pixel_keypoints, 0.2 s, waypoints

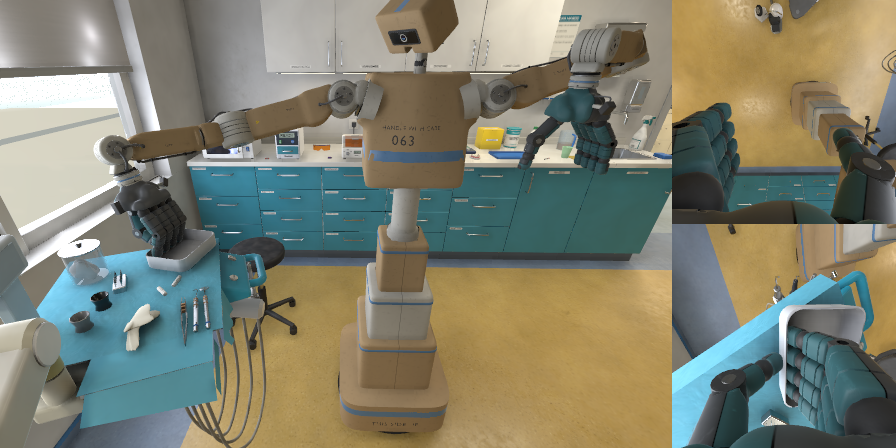R -487 51 898, 26 88 39, 94 -14 -31, 0, tips 0 -14 180, 43 9 183, 14 9 183, -14 9 183, -43 9 183. L 593 -168 846, 1 89 45, -100 0 3, 145, tips 0 87 180, 43 -84 184, 14 -84 184, -14 -84 184, -43 -84 184. Camera 490, 0 -89 -45

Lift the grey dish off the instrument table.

R307466498325525498330524498t500525487i500489495m500489495r500489495l500489495 L736334497688404496754405495t500501500i500499499m500499499r500499499l500499499
